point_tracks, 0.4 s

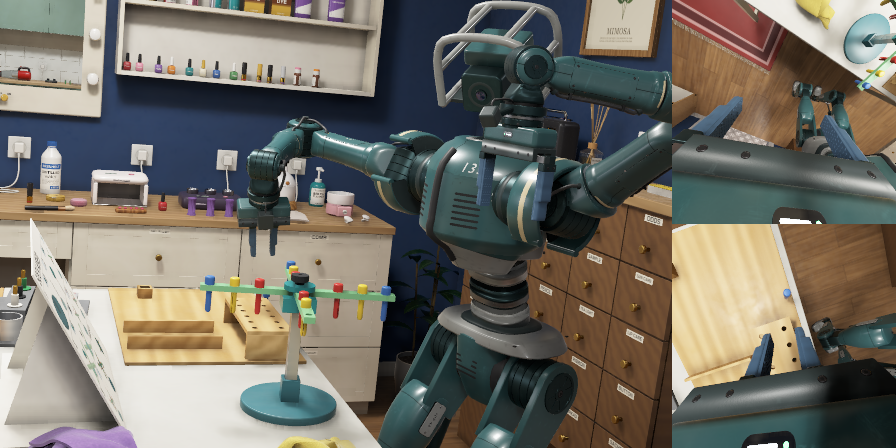R -162 57 1987, -6 86 51, 98 -4 19, 31. L 265 -29 1368, -10 98 18, -54 -20 82, 110. Base. Camera 603, 10 -98 -17
0: (262.7, 201.2, 1.927)
1: (250.2, 249.3, 1.983)
2: (273.3, 248.1, 1.992)
10: (520.0, 125.2, 1.347)
11: (480.8, 196.5, 1.422)
12: (540.3, 212.2, 1.315)
base: (0.000, 0.000, 0.000)

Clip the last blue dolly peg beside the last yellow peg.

0: (263.6, 222.7, 2.000)
1: (255.9, 262.3, 2.078)
2: (277.4, 265.0, 2.070)
10: (519.9, 125.1, 1.348)
11: (480.7, 196.5, 1.422)
12: (540.2, 212.1, 1.315)
